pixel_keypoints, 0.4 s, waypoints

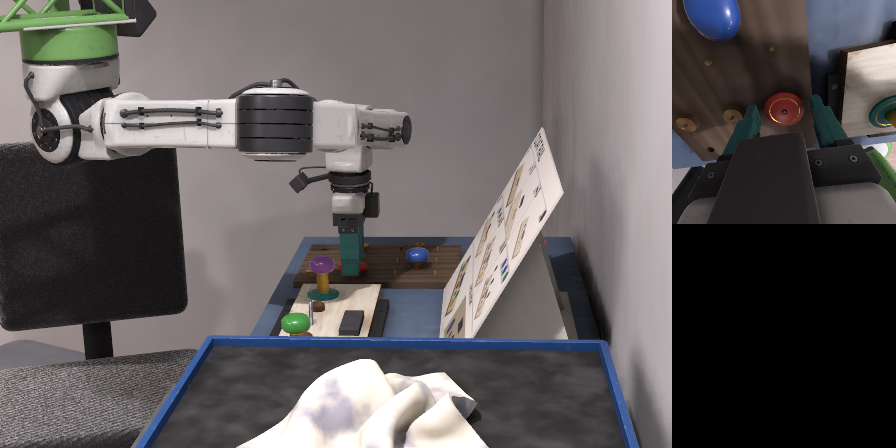R 28 62 1848, 4 96 26, -13 26 -96, 66. Base. Camera 572, -3 -97 -26

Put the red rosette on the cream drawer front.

R513449500518548490514561510 B500500500
